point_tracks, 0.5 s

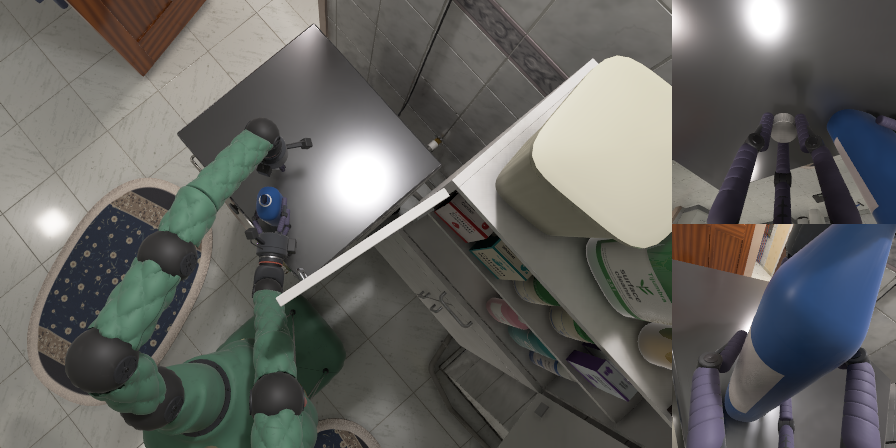R -162 -52 1152, 6 -95 32, 51 -24 -83, 86. L -166 -172 1181, 0 12 99, 66 74 -8, 30. Camera 2086, 0 -11 -99
0: (271.6, 245.9, 1.115)
1: (269.0, 209.2, 1.196)
2: (284.1, 198.4, 1.109)
10: (269.9, 149.8, 1.062)
11: (282.1, 168.5, 1.179)
12: (270.6, 155.7, 1.183)

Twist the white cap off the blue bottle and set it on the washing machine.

0: (271.6, 245.7, 1.115)
1: (269.7, 208.6, 1.192)
2: (283.4, 198.8, 1.112)
10: (272.7, 156.1, 1.116)
11: (281.0, 169.5, 1.235)
12: (276.5, 164.4, 1.236)
